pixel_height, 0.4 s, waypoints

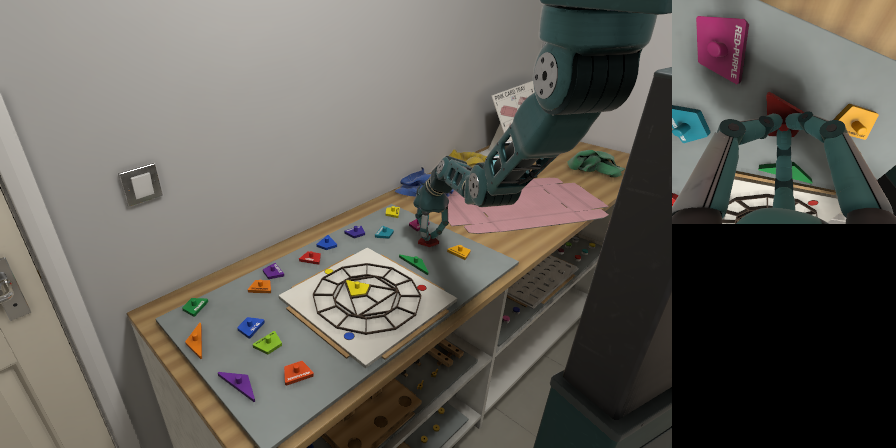R 250 739 1181, 0 100 0, 50 0 -87, 7, tips 0 -12 151, 10 6 152, -11 6 152. Base. Camera 785, -2 51 86, 100 4 0

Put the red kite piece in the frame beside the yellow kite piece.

R425225080495465494493t500511494i485492491m515491491 B500500500
